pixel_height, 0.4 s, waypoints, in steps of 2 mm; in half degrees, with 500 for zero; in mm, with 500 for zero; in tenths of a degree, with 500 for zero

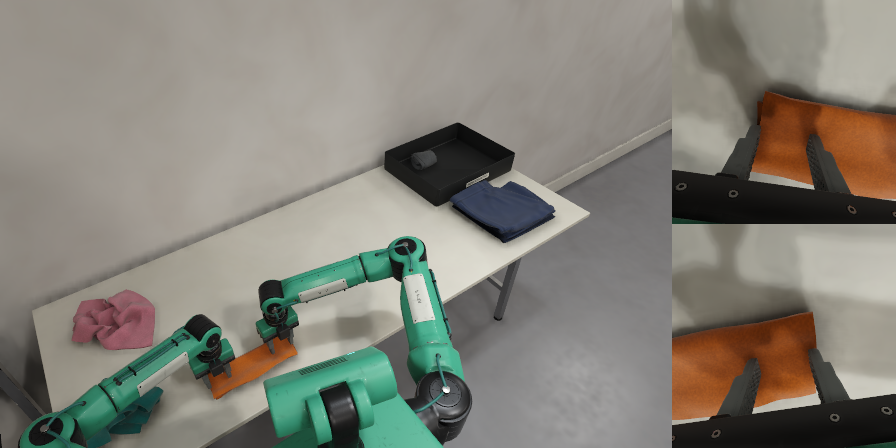R -197 1161 816, 0 100 -1, 84 0 55, 50. L -363 1161 709, -1 100 0, 83 1 55, 48. Base. Camera 2039, -2 65 76, 100 3 0

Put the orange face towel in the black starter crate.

R281345434 L218379434500500500503
